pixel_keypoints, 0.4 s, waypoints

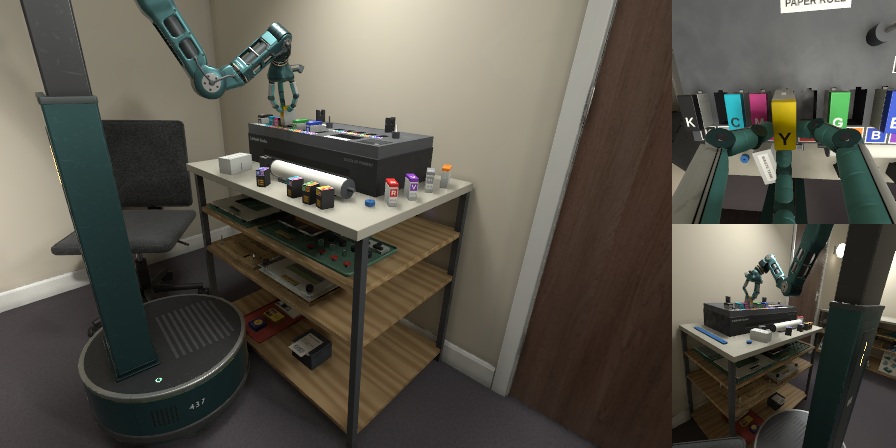R -190 -424 1290, 2 85 53, 23 51 -83, 21, tips 0 -19 152, 18 10 152, -15 8 152. Base. Camera 1107, 2 -92 -38

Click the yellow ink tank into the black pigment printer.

R445275502447327496448329505t500517492i477489486m515496493 B500500500
